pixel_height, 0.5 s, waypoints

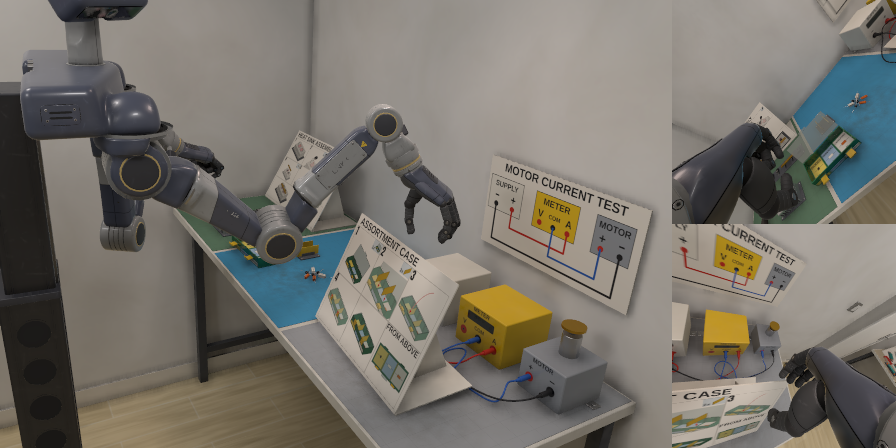R 201 444 1118, -6 100 4, 98 6 -18, 46, tips 15 16 124, 21 77 126, 4 77 125, -12 78 121, -27 80 109. L -355 549 1699, 14 94 31, -89 26 -38, 12, tips 17 -28 106, 17 -66 108, 6 -43 74, -10 -41 66, -22 -39 59. Base. Camera 811, 2 36 93, 100 -4 0

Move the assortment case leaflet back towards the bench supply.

done
